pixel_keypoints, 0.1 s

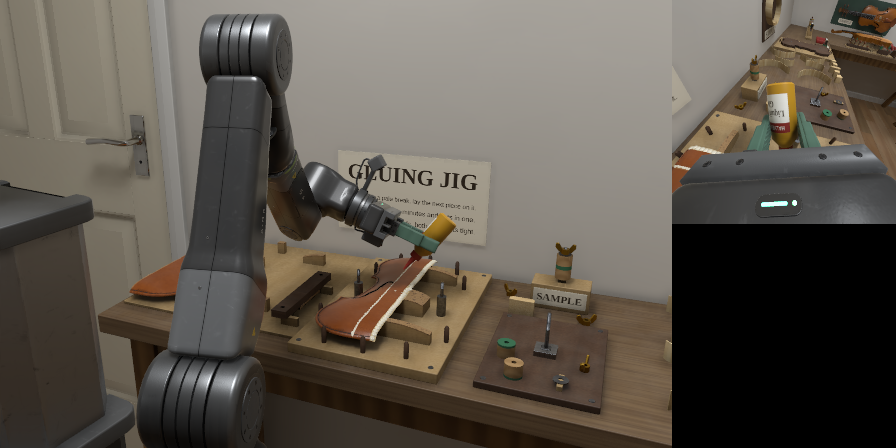R 164 34 1108, 89 44 -14, -20 8 -98, 34. Base. Camera 507, -1 -95 -31

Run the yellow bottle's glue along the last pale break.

R520476518580522515583511521
